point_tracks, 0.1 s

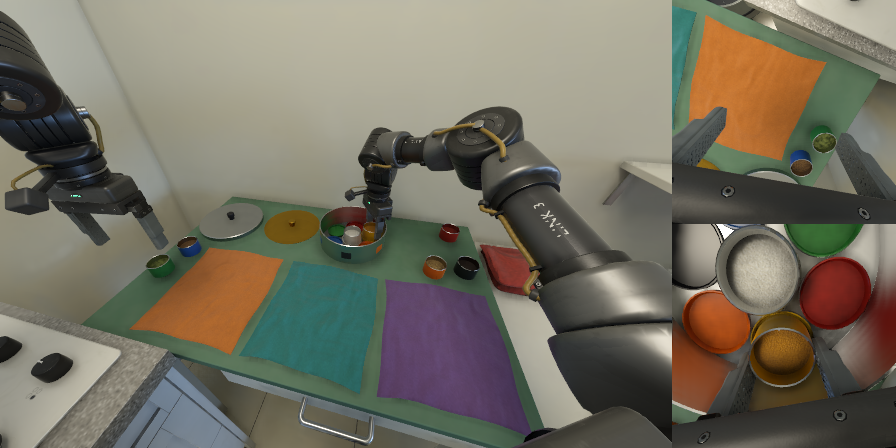R 123 18 739, 0 79 61, -28 -59 76, 55. L -381 29 414, 0 80 60, -100 -5 8, 110. Base. Head -14 37. Camera 1334, 0 -80 -61
0: (376.6, 197.0, 0.665)
1: (377.2, 235.5, 0.710)
2: (367.8, 221.7, 0.767)
10: (84.7, 179.0, 0.342)
11: (96.6, 236.5, 0.419)
12: (161.7, 240.6, 0.409)
base: (0.000, 0.000, 0.000)
head: (-0.248, 0.650)

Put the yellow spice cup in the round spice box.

0: (376.4, 197.7, 0.668)
1: (376.9, 235.9, 0.713)
2: (367.9, 222.7, 0.769)
10: (84.8, 179.0, 0.342)
11: (96.7, 236.5, 0.419)
12: (161.8, 240.5, 0.409)
